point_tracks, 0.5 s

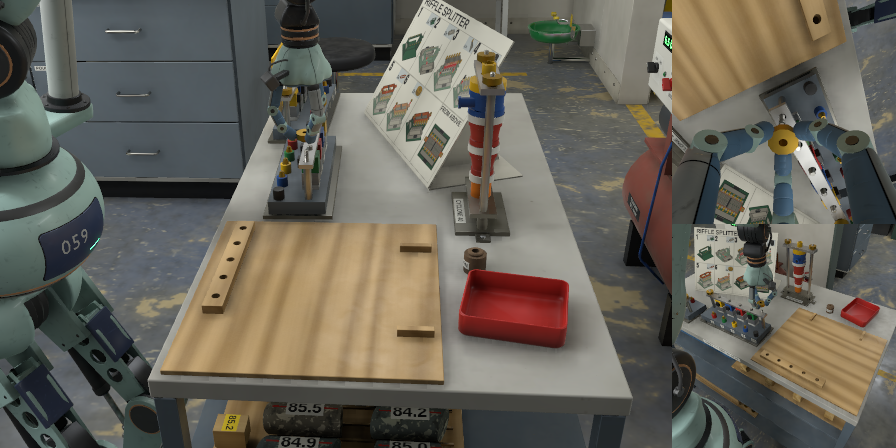R -53 -154 1275, 2 87 50, -50 -42 76, 23, tips 0 -20 146, 17 9 146, -18 9 146. Base. Camera 634, -3 -88 -48
0: (300.1, 60.2, 1.215)
1: (309.5, 134.7, 1.258)
2: (297.2, 126.1, 1.291)
3: (0.000, -0.020, 0.146)
4: (0.017, 0.009, 0.146)
5: (-0.018, 0.009, 0.146)
base: (0.000, 0.000, 0.000)

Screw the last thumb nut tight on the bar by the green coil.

0: (301.2, 71.5, 1.225)
1: (308.7, 143.7, 1.273)
2: (300.0, 138.3, 1.294)
3: (-0.001, -0.010, 0.142)
4: (0.007, 0.003, 0.141)
5: (-0.006, 0.002, 0.140)
